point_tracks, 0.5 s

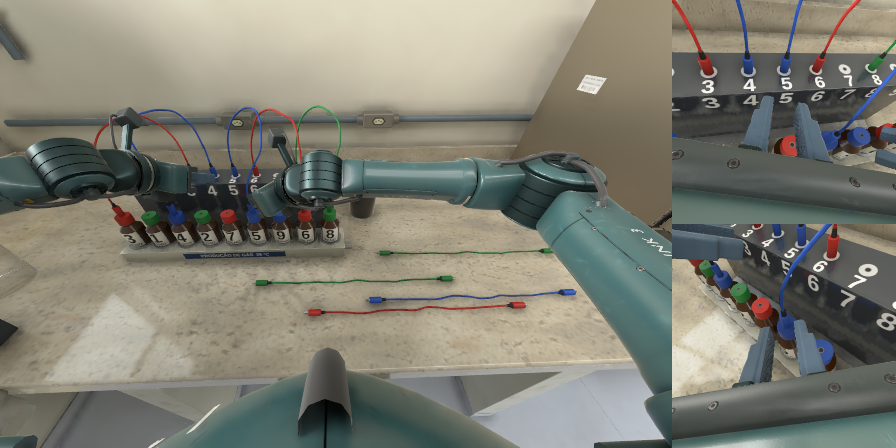R -160 -54 478, -67 6 74, 60 -54 59, 23. L -290 -101 487, 21 -15 97, 97 19 -17, 23. Base. Camera 463, 0 -75 -66
0: (289.0, 187.7, 0.389)
1: (251.8, 202.7, 0.466)
2: (267.9, 193.2, 0.491)
10: (144.9, 172.9, 0.371)
11: (210.2, 178.1, 0.483)
12: (193.0, 175.0, 0.491)
base: (0.000, 0.000, 0.000)

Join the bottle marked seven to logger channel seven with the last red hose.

0: (328.5, 176.7, 0.356)
1: (290.3, 209.2, 0.438)
2: (303.4, 196.9, 0.463)
10: (121.4, 190.0, 0.305)
11: (202.3, 208.3, 0.418)
12: (185.0, 199.3, 0.427)
